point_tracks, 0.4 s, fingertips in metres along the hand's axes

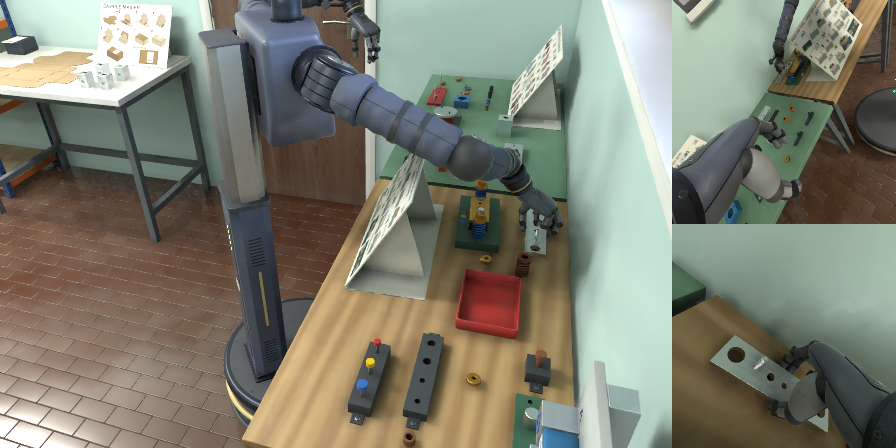R 536 13 1469, 4 82 57, 95 14 -27, 46, tips 15 17 124, 24 78 125, 6 78 125, -10 40 61, -21 39 55. L 94 -564 1845, 4 83 56, -65 -41 64, 57, tips 15 -11 124, 24 -82 125, 6 -83 126, -10 -40 66, -21 -40 59. Base. Camera 1672, -4 -83 -56
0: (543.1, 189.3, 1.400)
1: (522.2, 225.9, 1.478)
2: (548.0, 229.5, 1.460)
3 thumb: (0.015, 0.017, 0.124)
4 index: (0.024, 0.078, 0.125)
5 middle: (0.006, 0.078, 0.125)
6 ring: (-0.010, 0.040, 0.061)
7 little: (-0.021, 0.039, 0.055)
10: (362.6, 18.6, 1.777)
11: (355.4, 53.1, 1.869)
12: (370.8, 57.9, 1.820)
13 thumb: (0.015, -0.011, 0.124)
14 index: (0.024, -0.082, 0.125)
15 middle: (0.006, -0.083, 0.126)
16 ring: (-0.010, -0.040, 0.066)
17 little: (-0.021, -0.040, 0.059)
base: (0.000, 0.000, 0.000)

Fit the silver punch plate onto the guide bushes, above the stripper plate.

0: (544.7, 183.6, 1.390)
1: (526.4, 221.1, 1.466)
2: (546.7, 223.9, 1.452)
3 thumb: (0.018, 0.051, 0.114)
4 index: (0.023, 0.060, 0.122)
5 middle: (0.005, 0.059, 0.120)
6 ring: (-0.010, 0.041, 0.058)
7 little: (-0.021, 0.040, 0.052)
10: (362.6, 18.5, 1.777)
11: (355.3, 53.1, 1.869)
12: (370.8, 57.9, 1.820)
16 ring: (-0.010, -0.040, 0.065)
